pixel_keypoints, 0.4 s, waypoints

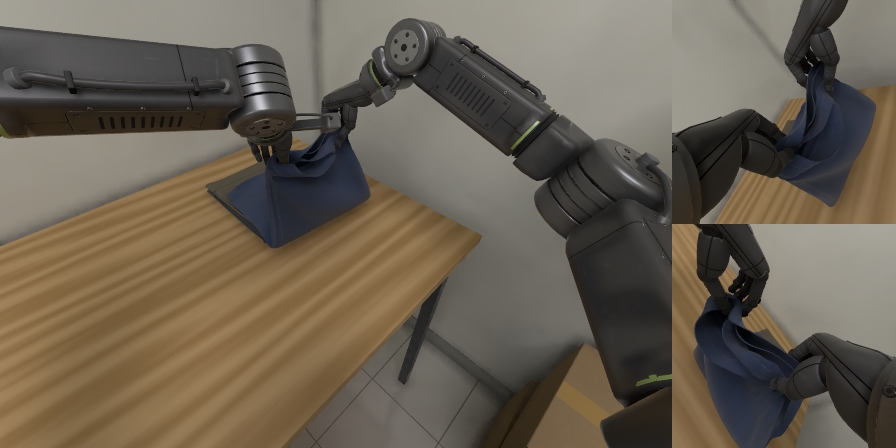R 0 -157 574, -12 69 71, -87 -42 26, 3, tips 15 32 104, 19 49 107, 5 48 107, -11 41 103, -23 40 92. L -89 -102 513, -3 61 79, 18 78 -60, 0, tips 17 -40 100, 17 -54 106, 4 -50 106, -11 -43 103, -24 -44 92. Base. Head -12 42. Camera 1285, 0 -74 -67

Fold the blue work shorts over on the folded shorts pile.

R518277469511383475503377472t503539475i497473487m499484492r501498499l500500500 L443311469453421474452408475t501476484i499528487m500513493r501501500 B514492517
